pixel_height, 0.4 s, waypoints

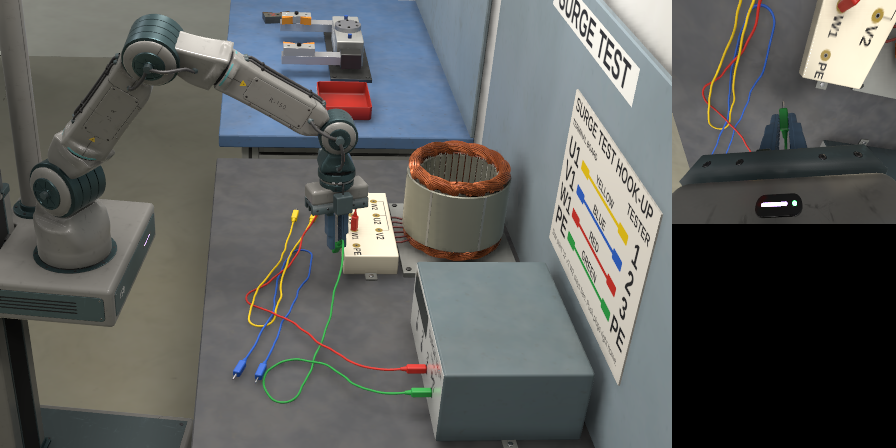R 46 1001 1593, 4 100 -7, 94 -2 34, 12. Base. Camera 1115, 2 52 86, 100 -5 0

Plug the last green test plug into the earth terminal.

R339223110456457474488 B500500500
